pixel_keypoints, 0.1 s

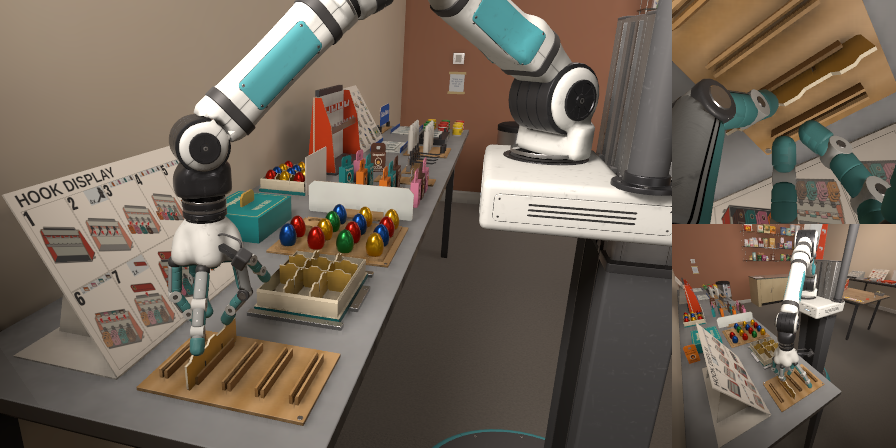R -181 131 792, 0 95 32, -97 -8 24, 23, tips 0 -20 147, 112 -36 129, 11 15 146, -11 15 146, -112 -36 129. Base. Camera 467, 1 -95 -32

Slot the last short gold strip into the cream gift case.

R369523496386640495363635496t500500500i499500500m500500500r500500500l501500500
